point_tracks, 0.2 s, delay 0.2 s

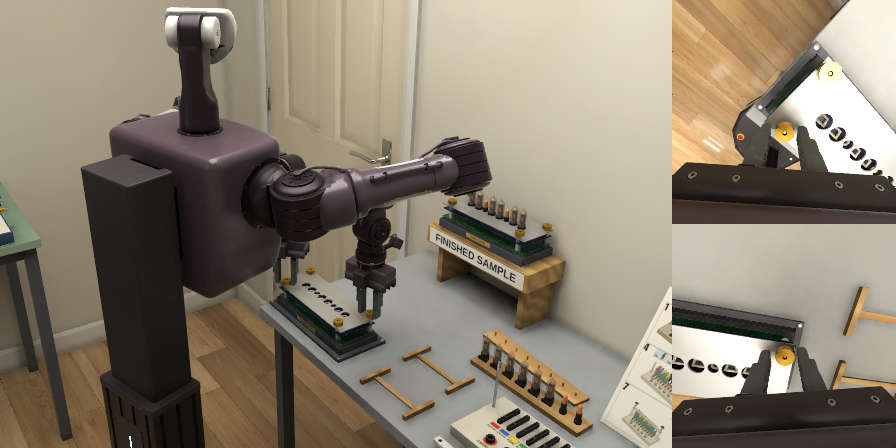R 77 198 1601, -1 91 42, 77 27 -58, 31. L -125 135 1733, -1 91 42, 96 13 -25, 31. Base. Camera 1741, 1 -91 -42
0: (369.6, 262.7, 1.551)
1: (359.4, 305.0, 1.616)
2: (377.2, 312.7, 1.586)
10: (284.1, 233.9, 1.683)
11: (294.6, 278.7, 1.727)
12: (275.5, 275.7, 1.740)
base: (0.000, 0.000, 0.000)

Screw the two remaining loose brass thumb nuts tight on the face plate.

0: (369.7, 262.9, 1.550)
1: (357.5, 310.1, 1.595)
2: (379.2, 307.8, 1.605)
10: (284.1, 233.6, 1.684)
11: (293.8, 274.3, 1.747)
12: (276.3, 279.8, 1.720)
